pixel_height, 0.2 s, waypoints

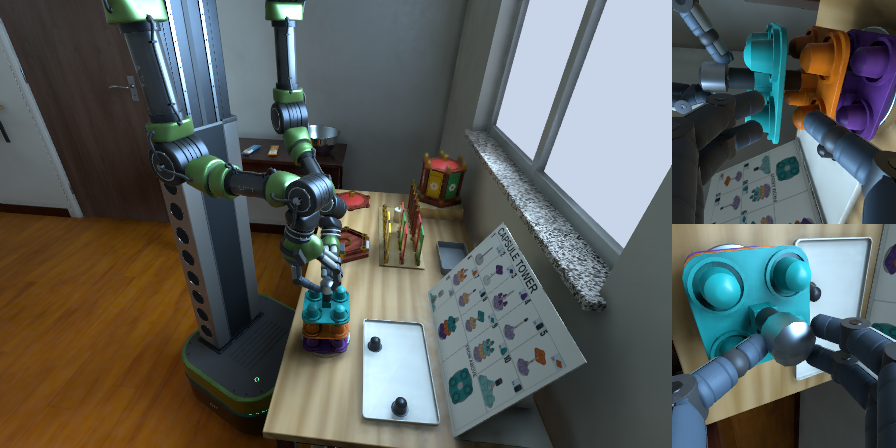R -13 540 602, 43 90 -1, 90 -43 -1, 26, tips 0 -19 145, 12 26 146, -12 22 146. L -4 604 699, -2 15 -99, 0 99 15, 27, tips 0 23 146, 12 -22 147, -12 -22 146. Base. Camera 722, 1 53 85, 100 -3 0

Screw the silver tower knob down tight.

R325284182501573500485t500508498i500496499m500498499 L328278117500500500501m500500500 B500500500
